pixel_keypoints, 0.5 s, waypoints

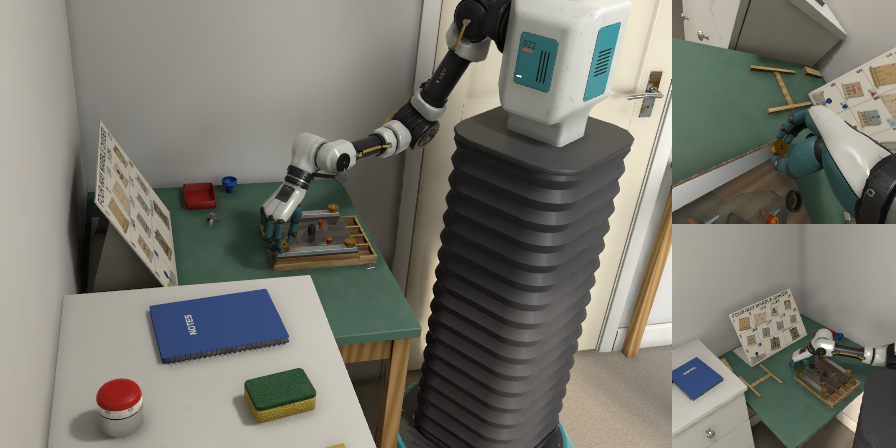R -120 45 1775, -7 86 50, -59 37 -72, 27, tips 15 26 124, 23 67 125, 6 68 126, -10 40 65, -21 39 59. Base. Camera 978, 6 -87 -49

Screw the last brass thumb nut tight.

R448458501445522499450535500t500500500i501499500m500500500r500501501l500500500 B500500500
